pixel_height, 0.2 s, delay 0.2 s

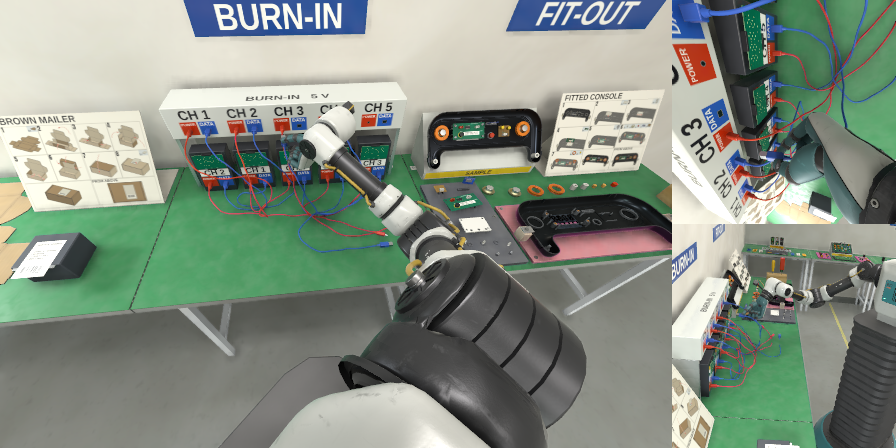R -134 437 663, -84 12 52, 18 98 6, 1, tips 15 34 124, 17 55 126, 7 45 63, -10 43 56, -22 42 51. Base. Head -49 49. Camera 688, 1 76 65, 100 -2 0

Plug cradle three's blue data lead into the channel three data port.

R301133244494504522499t503517494i503482492m500500500r500500501l501499501
